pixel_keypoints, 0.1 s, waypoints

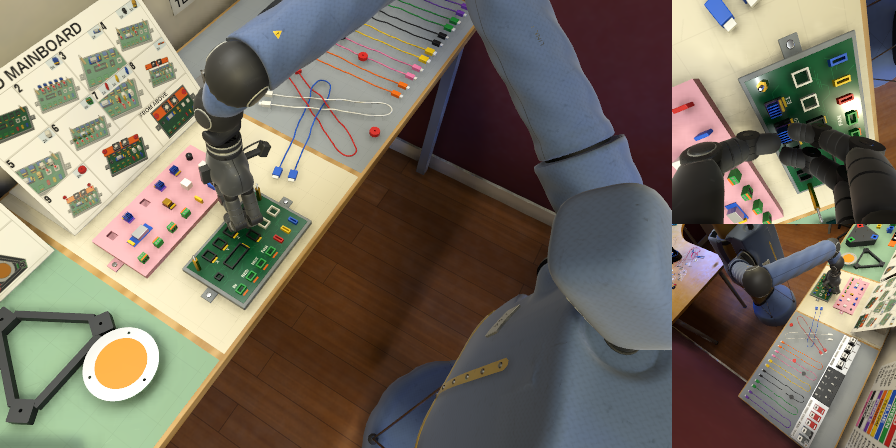R -198 -15 987, -6 63 77, 55 67 -50, 2, tips 0 -15 159, 15 13 161, -15 5 158. Base. Camera 1618, 3 -52 -85

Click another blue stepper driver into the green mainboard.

R394426502397485501401493505t500509495i500489495m500498499 B500500500
